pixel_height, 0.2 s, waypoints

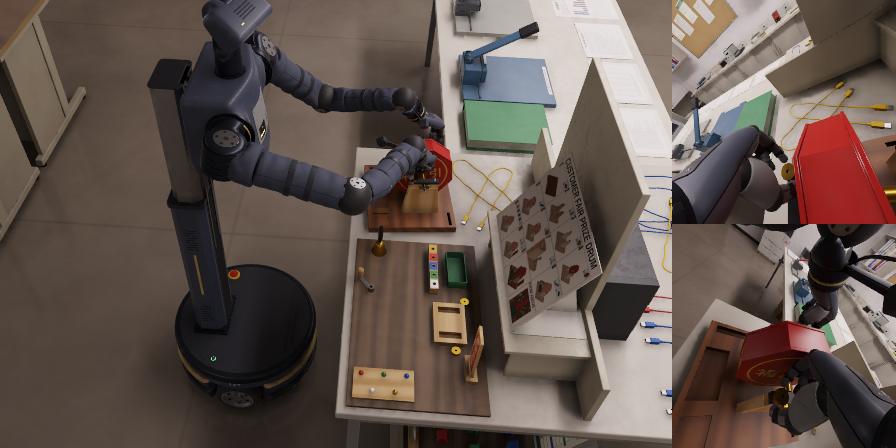R 267 1358 1496, 0 100 -1, 43 1 90, 17, tips 15 25 124, 15 70 126, 6 45 72, -10 40 64, -22 39 58. L 331 1356 1647, 0 100 -1, -93 0 -37, 16, tips 16 -25 124, 15 -69 125, 7 -43 73, -10 -41 63, -21 -39 58. Base. Camera 1535, 1 73 69, 100 -2 0

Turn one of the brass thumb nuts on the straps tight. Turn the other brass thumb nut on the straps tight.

R413176176501462501499t500500500i500500500m500499502r500500501l500500501 L429144177501462501501t500500500i500501500m500500501r500500501l500500501 B500500501
